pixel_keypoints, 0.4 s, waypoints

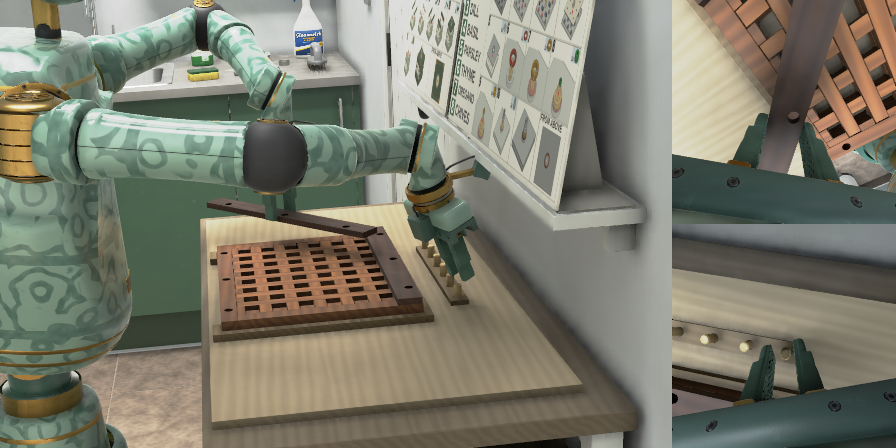R 185 67 1676, 35 83 42, 49 22 -84, 22. L -96 -24 1937, 6 96 28, -66 25 -71, 35. Base. Camera 606, -5 -96 -28

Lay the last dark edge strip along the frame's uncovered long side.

R597464500 L407400445407508454419506438 B500500500
